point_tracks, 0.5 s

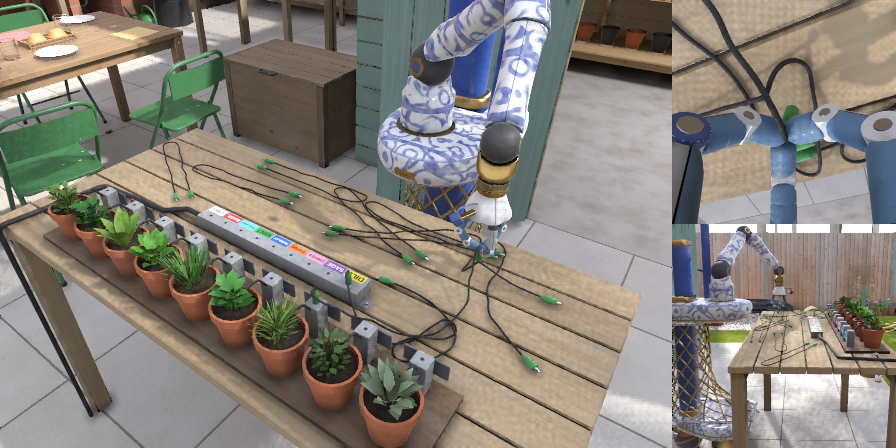R 309 56 1068, 2 82 58, -5 -58 82, 2, tips 0 -6 132, 8 5 133, -9 5 133. Base. Camera 736, -1 -81 -58
0: (488.5, 202.0, 0.999)
1: (481.2, 252.4, 1.059)
2: (478.3, 246.1, 1.077)
3: (0.000, -0.006, 0.132)
4: (0.008, 0.005, 0.133)
5: (-0.009, 0.005, 0.133)
base: (0.000, 0.000, 0.000)

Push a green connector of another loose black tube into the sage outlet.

0: (490.2, 192.0, 0.979)
1: (482.5, 243.7, 1.040)
2: (479.7, 237.9, 1.057)
3: (0.000, -0.004, 0.131)
4: (0.002, 0.001, 0.129)
5: (-0.006, 0.003, 0.130)
